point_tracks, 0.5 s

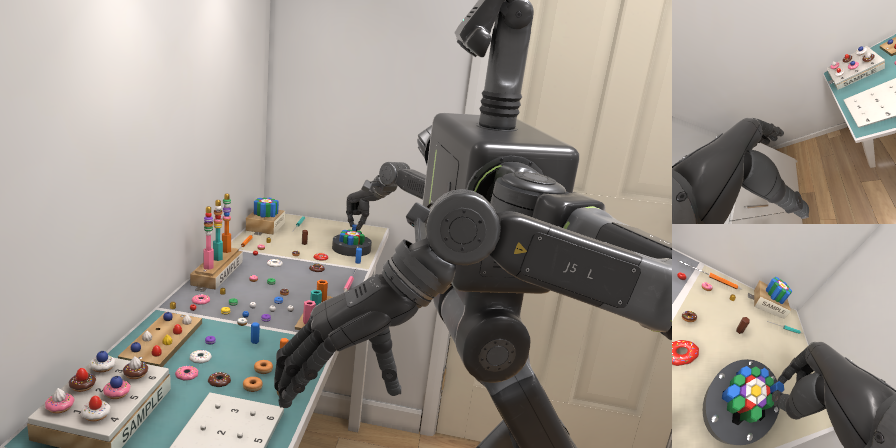R 60 0 1903, -13 91 38, -73 -35 58, 4, tips 15 32 124, 16 58 126, 6 45 63, -10 43 56, -22 42 51. L 5 176 674, -7 94 33, 99 4 10, 96, tips 15 12 123, 21 -106 124, 4 -106 125, -13 -107 122, -28 -104 102. Base. Camera 1503, 7 -94 -33
0: (359.8, 186.7, 1.857)
1: (357.3, 224.5, 1.896)
2: (351.3, 221.7, 1.910)
3: (0.015, 0.032, 0.124)
4: (0.016, 0.058, 0.126)
5: (0.006, 0.045, 0.063)
6: (-0.010, 0.043, 0.056)
7: (-0.022, 0.042, 0.051)
10: (348.1, 284.0, 0.633)
11: (392.0, 384.3, 0.679)
12: (286.5, 382.9, 0.668)
13: (0.015, 0.012, 0.123)
14: (0.021, -0.106, 0.124)
15: (0.004, -0.106, 0.125)
16: (-0.013, -0.107, 0.122)
17: (-0.028, -0.104, 0.102)
base: (0.000, 0.000, 0.000)

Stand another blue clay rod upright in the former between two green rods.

0: (359.6, 187.4, 1.857)
1: (356.6, 224.9, 1.898)
2: (351.7, 222.7, 1.909)
3: (0.015, 0.033, 0.124)
4: (0.016, 0.057, 0.126)
6: (-0.010, 0.044, 0.055)
7: (-0.021, 0.042, 0.051)
10: (347.9, 284.1, 0.633)
11: (391.8, 384.3, 0.679)
12: (286.3, 382.9, 0.668)
